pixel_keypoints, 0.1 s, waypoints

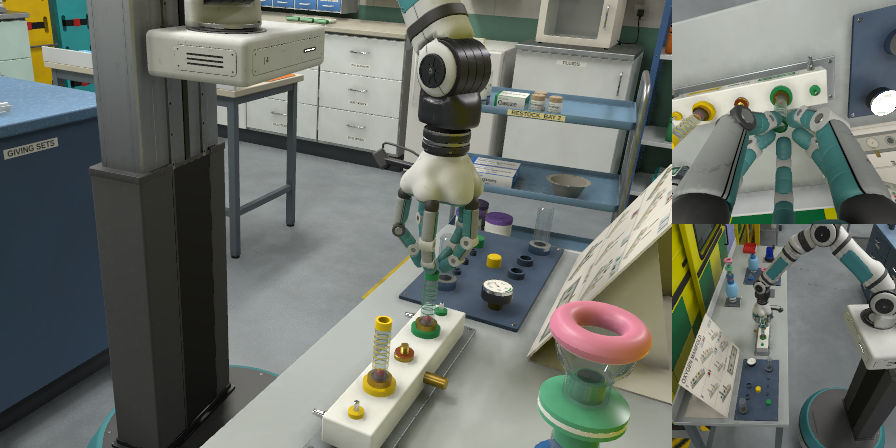R 133 46 885, -4 93 37, 100 6 -6, 19, tips 0 -17 147, 17 -5 147, 10 14 147, -11 14 147, -17 -5 147. Base. Camera 515, 4 -93 -38

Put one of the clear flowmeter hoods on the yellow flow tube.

R607394563584519547625515559t500489500i511496500m507509500r494510500l489497500 B500500500
